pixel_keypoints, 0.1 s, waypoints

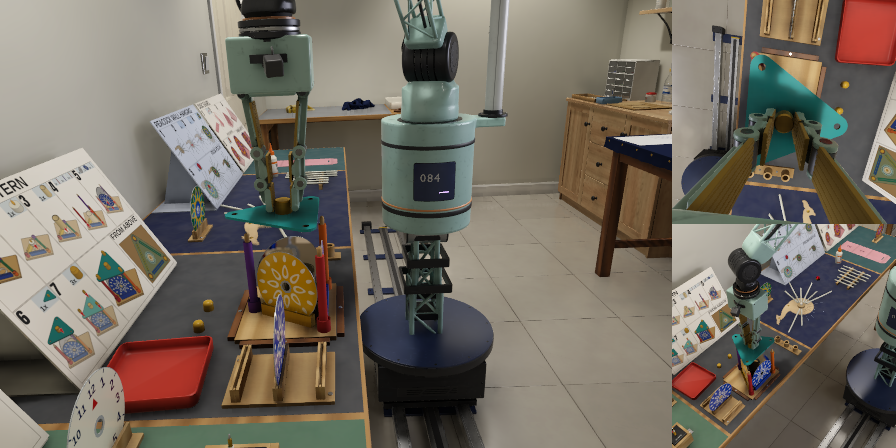R -87 -47 784, 4 94 34, -100 4 1, 27. Camera 429, -4 -94 -34

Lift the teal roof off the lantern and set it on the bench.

R401338584415440580404441580
